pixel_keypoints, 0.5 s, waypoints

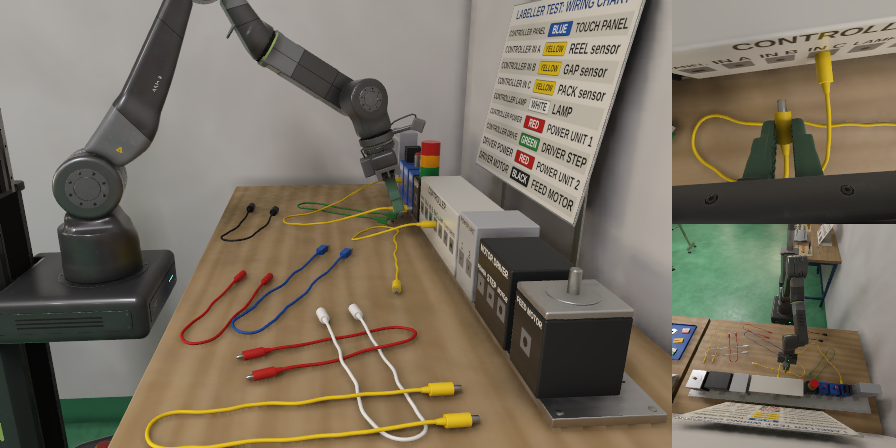R 126 -40 1116, 32 90 29, 2 30 -95, 13. Base. Camera 1242, -1 -95 -30

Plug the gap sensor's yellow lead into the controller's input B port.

R553403502569481497571486508 B500500499
